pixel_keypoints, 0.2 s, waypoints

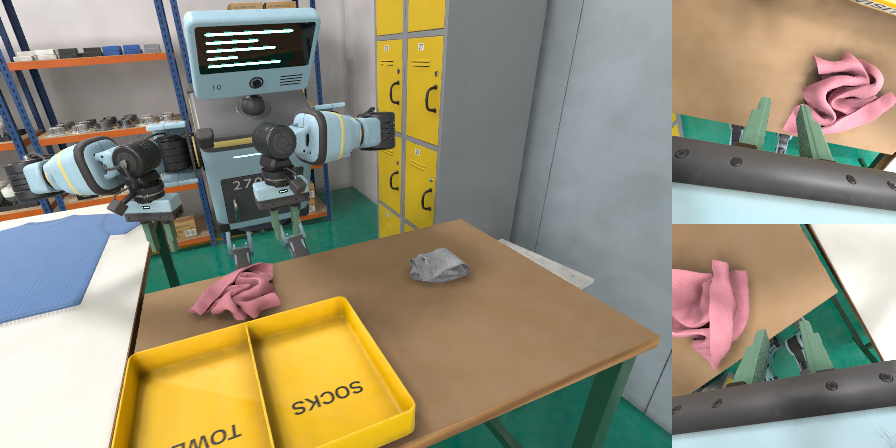R -397 50 856, 7 90 43, -99 3 10, 35. L -111 18 837, 7 90 43, -93 21 -29, 30. Base. Camera 1333, -6 -90 -43

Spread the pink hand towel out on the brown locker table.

R314459500 L443436500 B494480501
